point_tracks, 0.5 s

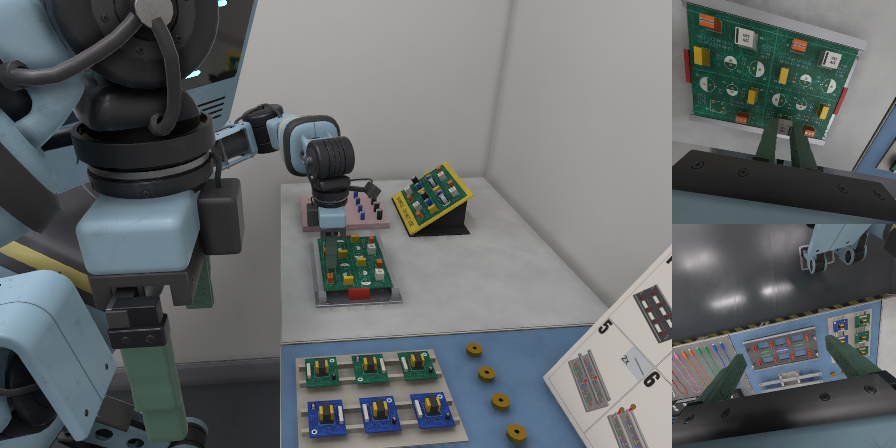R -100 81 325, 0 89 46, -10 -46 88, 110. L -10 65 974, 0 89 46, 9 46 -88, 18. Base. Camera 570, 1 -88 -47
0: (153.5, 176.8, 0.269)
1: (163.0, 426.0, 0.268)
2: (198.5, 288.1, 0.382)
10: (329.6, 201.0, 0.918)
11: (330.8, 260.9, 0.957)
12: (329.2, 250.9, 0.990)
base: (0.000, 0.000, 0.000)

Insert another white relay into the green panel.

0: (153.3, 176.9, 0.269)
1: (162.9, 426.2, 0.268)
2: (198.4, 288.1, 0.382)
10: (329.1, 204.2, 0.920)
11: (330.3, 262.7, 0.963)
12: (329.0, 254.8, 0.989)
